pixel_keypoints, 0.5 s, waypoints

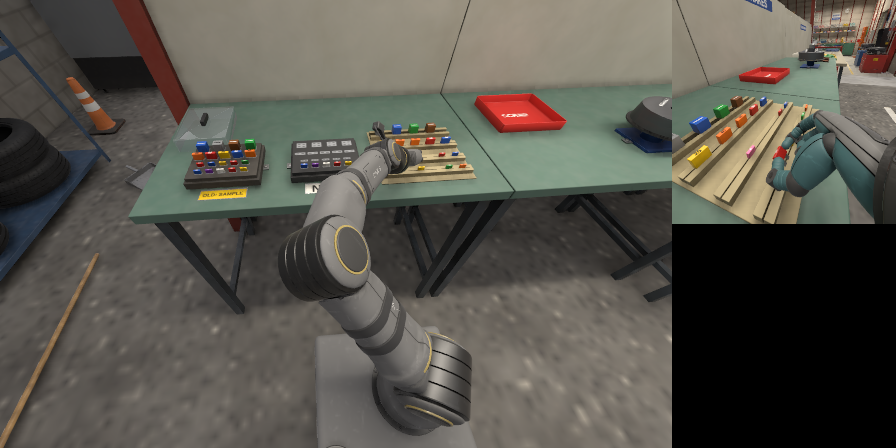R 189 -185 718, -7 -13 99, 100 -7 6, 8, tips 14 25 91, 15 52 92, 6 38 53. Base. Camera 506, 0 -62 -78

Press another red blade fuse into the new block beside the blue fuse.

R578428534560406505567405504t500508496i501492496m500499500 B500500500
